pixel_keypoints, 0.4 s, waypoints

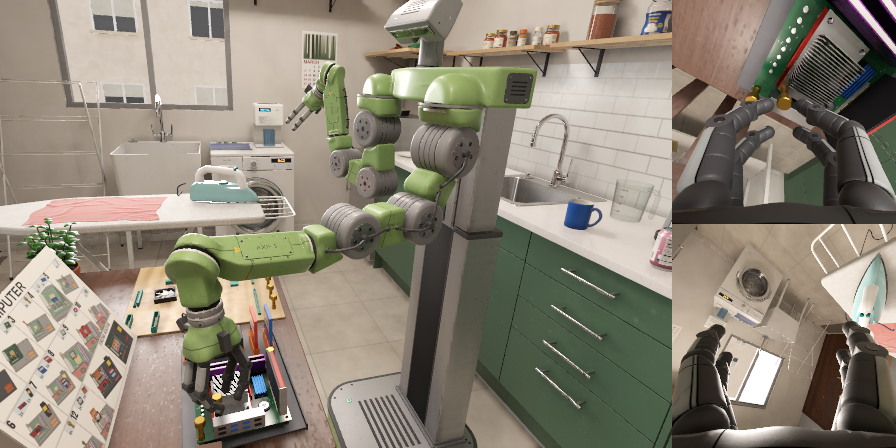R -131 -430 1600, -47 34 81, -56 59 -58, 126, tips 18 -74 147, 18 74 147, -18 74 147, -18 -74 147. L -202 304 712, 10 96 25, 62 -25 74, 23, tips 19 20 147, 18 -19 147, -18 -19 146, -18 19 146. Base. Camera 1381, 4 -94 -34

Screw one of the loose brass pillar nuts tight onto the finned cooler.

R479311500t500500500m500500500r500500500 L373666494390731526390759511t500500500m500500500r500500500 B500500500
